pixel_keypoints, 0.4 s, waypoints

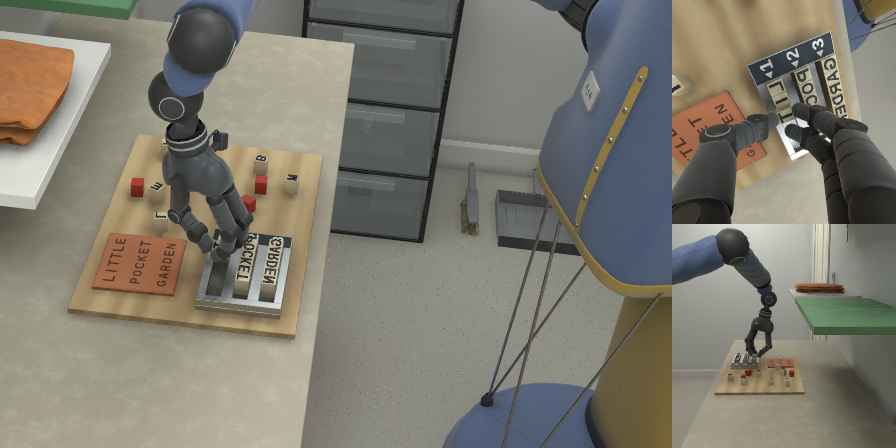R -185 30 1715, 14 79 59, 86 20 -47, 11, tips 0 -18 176, 15 19 179, -15 12 176. Base. Camera 1148, 9 -79 -61

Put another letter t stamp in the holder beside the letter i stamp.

R369436502375528501385534504t500505498i500490497m500500500 B500500500
